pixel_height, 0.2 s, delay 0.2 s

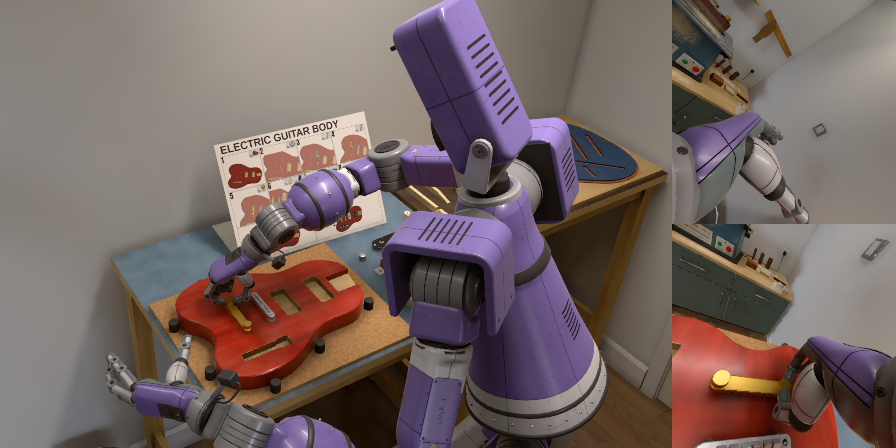R -176 1115 1252, 1 100 0, -99 1 -14, 5, tips 17 32 106, 18 61 108, 7 43 66, -10 41 58. L -248 871 859, -32 -1 95, 94 -12 31, 96, tips 15 12 123, 21 -106 124, 4 -106 125, -13 -107 122. Base. Camera 1181, 3 58 81, 100 -5 0

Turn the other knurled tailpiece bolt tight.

R229303066500593500495t501506497i501494497m500501497r500501499 L149351309 B500500500
